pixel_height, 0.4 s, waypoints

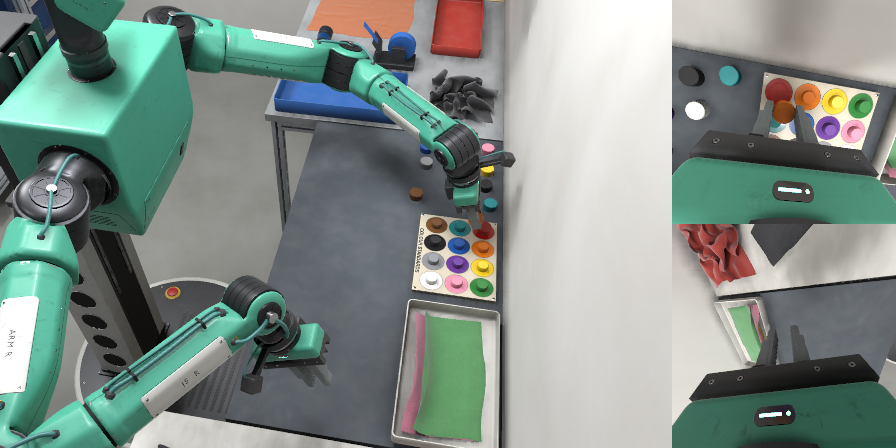R -34 940 493, 42 91 -7, -89 42 16, 20. L 305 1028 926, 33 94 -6, -18 0 -98, 31. Base. Camera 1092, 0 75 66, 100 0 0

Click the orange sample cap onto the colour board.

R317377151 L484234050500500499494 B500500500
